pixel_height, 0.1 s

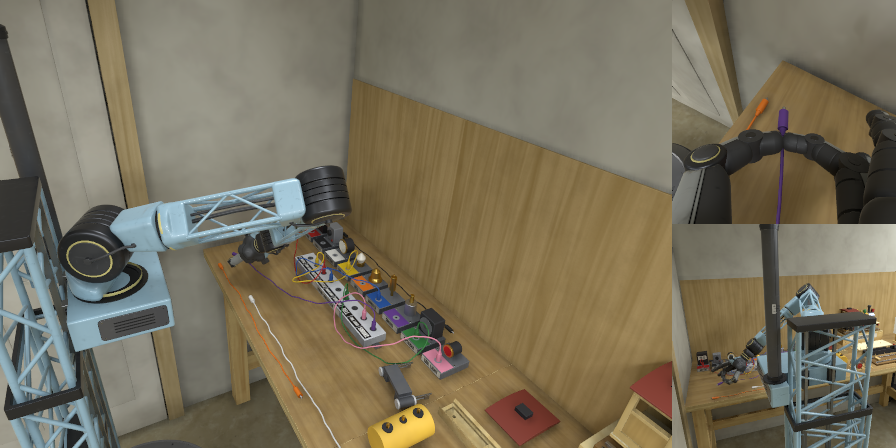R -310 898 1390, -53 63 56, 62 -17 77, 0, tips 0 -12 158, 30 106 171, 0 7 161, -30 105 171. Base. Camera 973, 2 47 88, 100 -5 0

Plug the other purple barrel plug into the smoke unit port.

R242252089500499496501t500509494i500496502m500484490r500496502
